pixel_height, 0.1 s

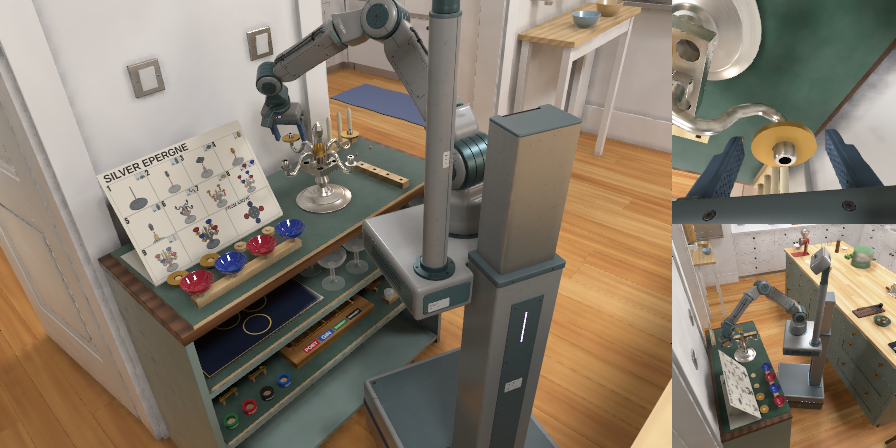R -182 653 1467, 12 93 36, -96 2 26, 72. Base. Camera 839, -4 55 83, 100 7 0

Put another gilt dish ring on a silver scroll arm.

R287129212500500500500 B500500500
